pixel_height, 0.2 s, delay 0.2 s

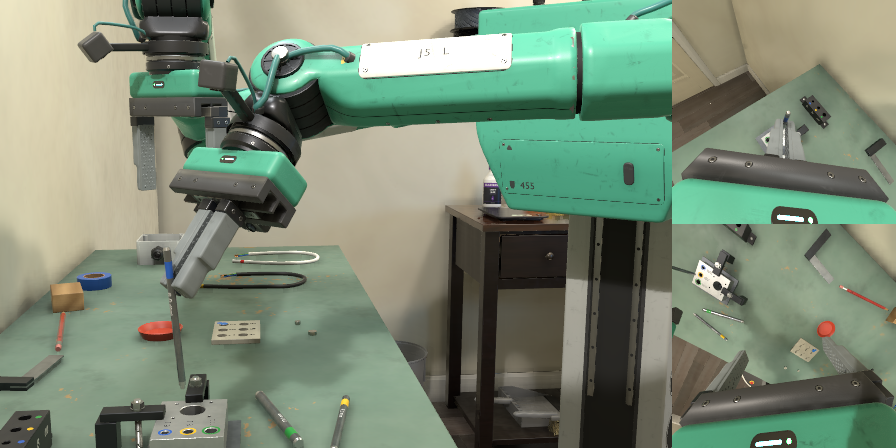R -173 83 812, 0 100 0, -78 0 63, 110. L -126 140 591, -42 75 -51, -78 -1 63, 5. Camera 299, 0 16 99, 100 0 0

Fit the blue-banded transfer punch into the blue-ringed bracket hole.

R179182216500500500500 L174301140490505508495
